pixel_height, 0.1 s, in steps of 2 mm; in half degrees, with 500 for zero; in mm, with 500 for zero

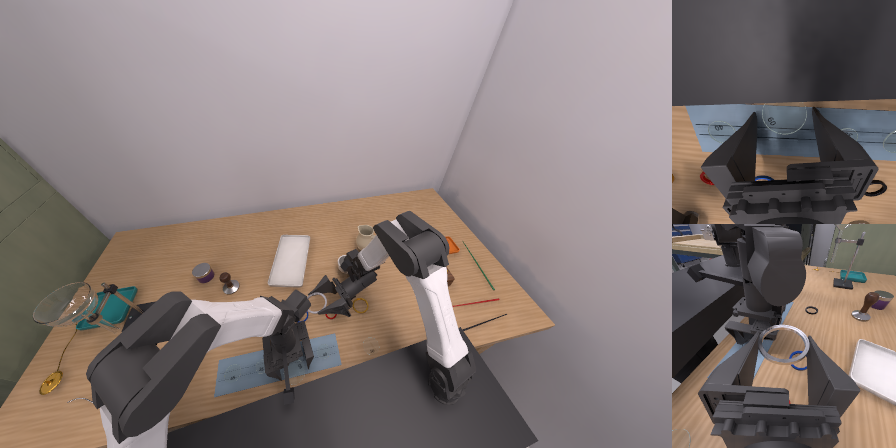R -58 629 309, -84 26 -48, -48 7 87, 64. L -117 734 156, 5 100 -8, -94 2 -35, 75. Camera 1510, 0 70 71, 100 0 0

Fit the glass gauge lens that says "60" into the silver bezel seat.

R315301440500500500490 L293371388500500500493
